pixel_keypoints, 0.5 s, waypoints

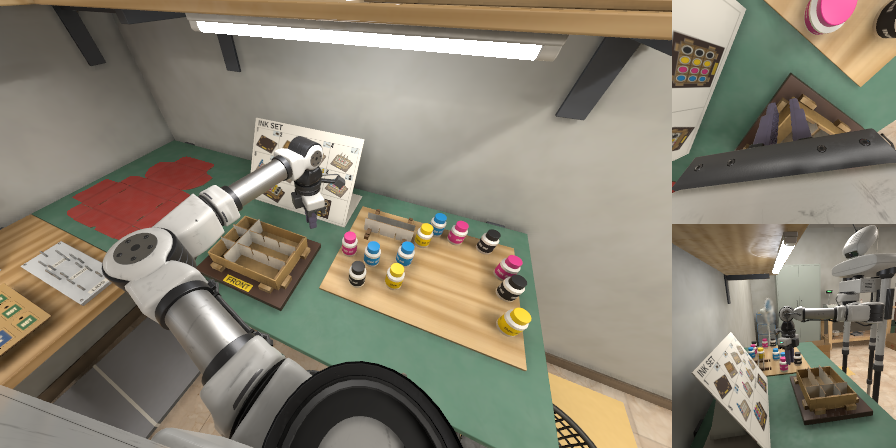R -74 -7 717, -1 70 71, 42 65 -63, 17. Base. Head 14 46. Camera 624, 0 -70 -72

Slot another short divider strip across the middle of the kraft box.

R528441526524482524524495522 B500500500
